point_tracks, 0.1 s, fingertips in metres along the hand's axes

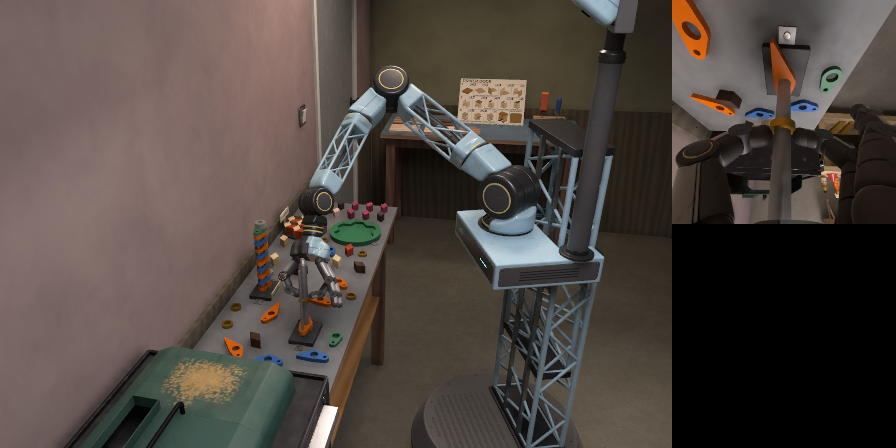R -89 210 1631, -11 99 -13, 97 8 -22, 24, tips 0 -26 158, 30 95 176, 0 21 160, -30 95 176. Base. Camera 1017, -2 -90 -43
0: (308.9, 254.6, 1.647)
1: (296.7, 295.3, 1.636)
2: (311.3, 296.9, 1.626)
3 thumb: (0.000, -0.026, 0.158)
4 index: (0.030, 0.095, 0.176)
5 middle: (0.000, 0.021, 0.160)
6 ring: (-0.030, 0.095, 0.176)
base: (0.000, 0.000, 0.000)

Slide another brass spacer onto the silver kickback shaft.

0: (309.6, 269.2, 1.668)
1: (300.0, 309.7, 1.655)
2: (309.5, 310.9, 1.649)
3 thumb: (0.000, -0.017, 0.153)
5 middle: (0.000, 0.007, 0.153)
